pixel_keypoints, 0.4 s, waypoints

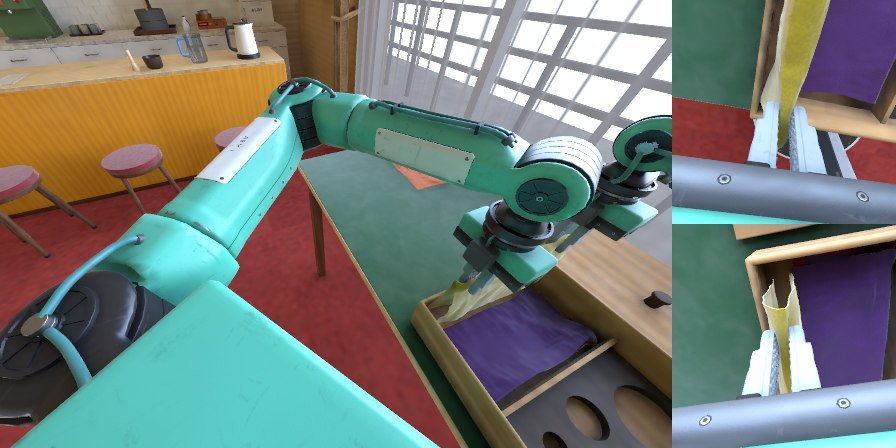R 425 35 464, 1 70 72, 40 65 -64, 10. L 227 97 406, 1 69 72, 41 66 -64, 10. Base. Camera 534, 0 -70 -72

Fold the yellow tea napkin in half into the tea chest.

R763486539710544527723558536 L667551548638621542627603533 B500500500
